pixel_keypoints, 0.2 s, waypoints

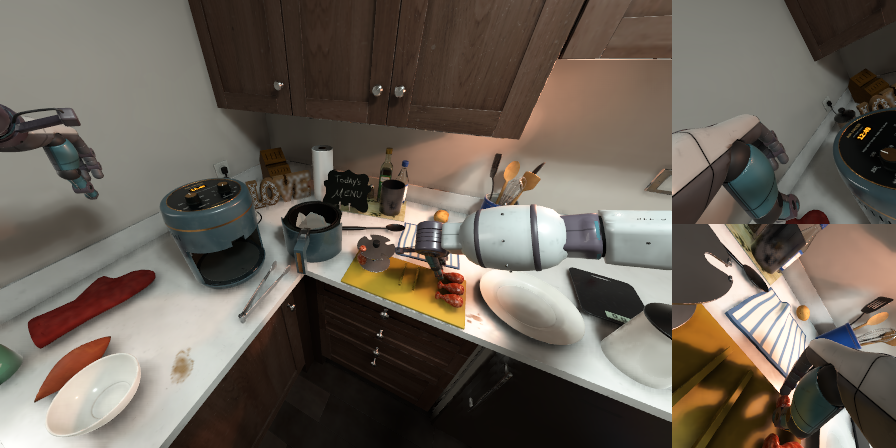R 370 168 796, 36 84 41, 42 -53 73, 8, tips 22 38 154, 24 79 155, 9 55 85. L -549 -95 500, -13 66 74, 51 69 -52, 49, tips 22 -23 153, 30 -93 154, 6 -93 154. Base. Head 0 36. Camera 1547, 0 -81 -59

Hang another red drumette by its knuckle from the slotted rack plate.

R606525472605569493605564484t500504499i501495499m500500500 L210357496254447501255423494t500500500i500500500m500500500 B500500500
